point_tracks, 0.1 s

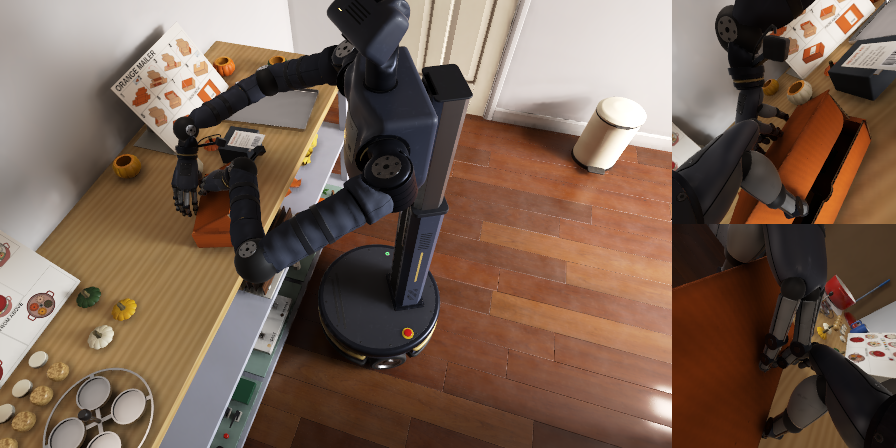R -440 -80 1354, -6 59 81, -2 81 -59, 95, tips 16 -9 123, 21 97 127, 3 107 125, -13 107 122, -28 105 102. L -338 -89 1307, -6 54 84, 88 43 -22, 96, tips 15 10 123, 20 -104 125, 4 -106 125, -12 -107 122, -28 -105 102. Base. Camera 1951, -3 -59 -81
0: (188.0, 171.8, 1.257)
1: (200.0, 184.1, 1.388)
2: (192.4, 212.2, 1.319)
3: (0.016, -0.009, 0.123)
4: (0.021, 0.097, 0.127)
5: (0.003, 0.107, 0.125)
6: (-0.013, 0.107, 0.122)
7: (-0.028, 0.105, 0.102)
10: (217.9, 168.6, 1.207)
11: (240.3, 202.0, 1.294)
12: (209.3, 186.3, 1.320)
13: (0.015, 0.010, 0.123)
14: (0.020, -0.104, 0.125)
15: (0.004, -0.106, 0.125)
16: (-0.012, -0.107, 0.122)
17: (-0.028, -0.105, 0.102)
base: (0.000, 0.000, 0.000)

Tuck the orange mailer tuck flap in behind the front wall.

0: (188.7, 172.4, 1.259)
1: (200.6, 184.6, 1.390)
2: (193.4, 212.4, 1.323)
3: (0.018, -0.008, 0.123)
4: (0.023, 0.095, 0.127)
5: (0.004, 0.107, 0.125)
10: (218.5, 171.4, 1.216)
11: (240.4, 204.0, 1.302)
12: (213.0, 190.6, 1.329)
13: (0.011, 0.007, 0.123)
14: (0.022, -0.091, 0.128)
17: (-0.028, -0.104, 0.103)
